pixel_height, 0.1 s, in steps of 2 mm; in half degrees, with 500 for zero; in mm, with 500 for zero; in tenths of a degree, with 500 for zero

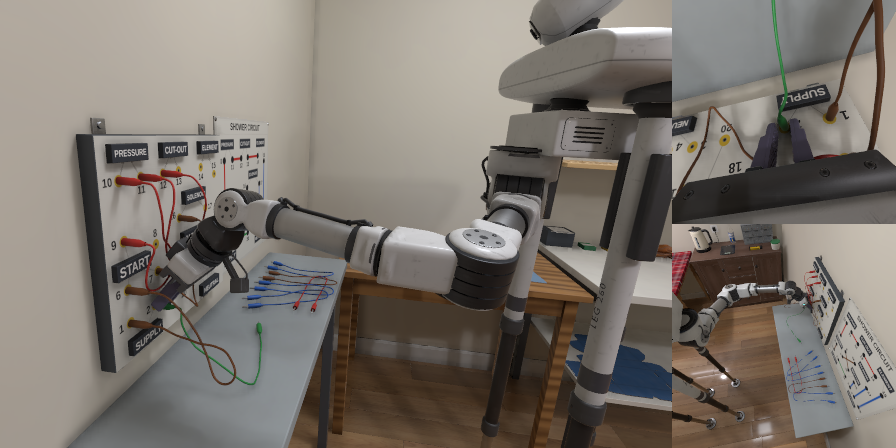R -285 303 604, -63 77 9, -14 0 -99, 18. Base. Camera 1247, 1 24 97, 100 -6 0

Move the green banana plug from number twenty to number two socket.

R164298472500500499507 B500500500
